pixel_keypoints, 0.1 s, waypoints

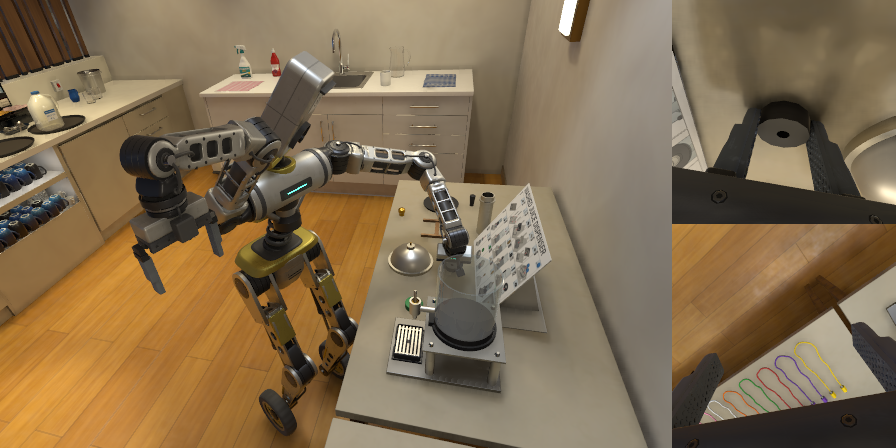R -258 75 697, 8 83 55, 63 -47 62, 110. L 410 147 1397, 18 51 84, -97 -7 25, 40. Base. Camera 941, -8 -83 -55

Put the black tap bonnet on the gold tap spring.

R333476500320593500384534499 L615525484605548484620550485 B500500500
